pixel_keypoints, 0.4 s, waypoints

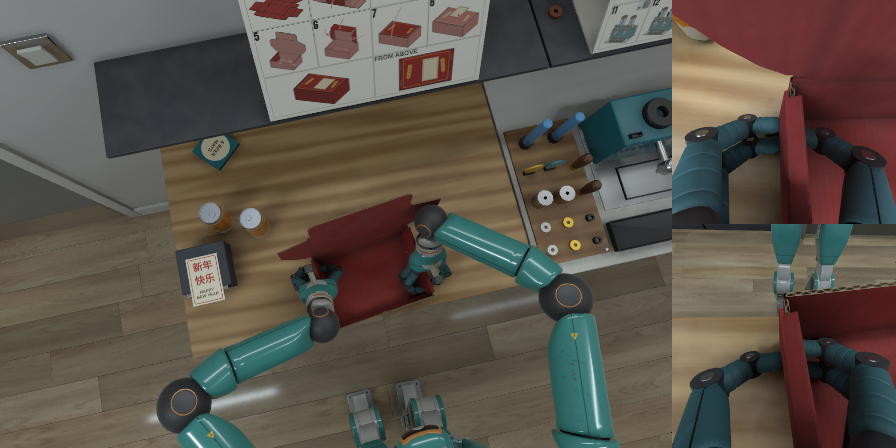R 225 158 1170, 9 70 71, -97 22 -10, 10, tips 0 -9 127, 12 17 130, -12 19 129. L -52 112 1175, -10 -42 90, 97 -25 -1, 10, tips 0 17 129, 12 -11 128, -12 -10 129. Base. Camera 1193, 0 -18 -98

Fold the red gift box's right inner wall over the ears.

R585548507592593503584596505t500508494i500483492m500487494 L486604509481563507474567506t500482488i500510495m500511493 B500500500
